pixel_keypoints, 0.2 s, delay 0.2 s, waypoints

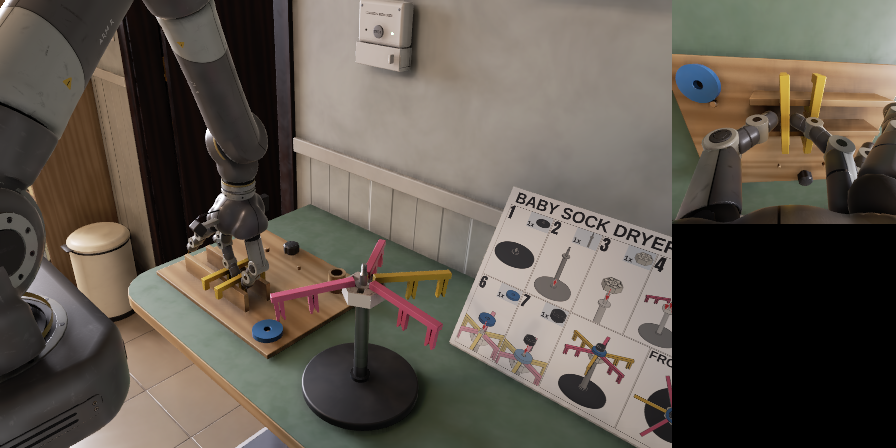R -186 95 1090, -6 86 50, -70 -40 59, 15, tips 0 -20 176, 30 124 157, 0 18 178, -30 122 159. Base. Camera 1497, 1 -89 -46

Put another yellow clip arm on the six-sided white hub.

R403491501408574505402567497t500504500i500499500m500492498r500503497 B501500500
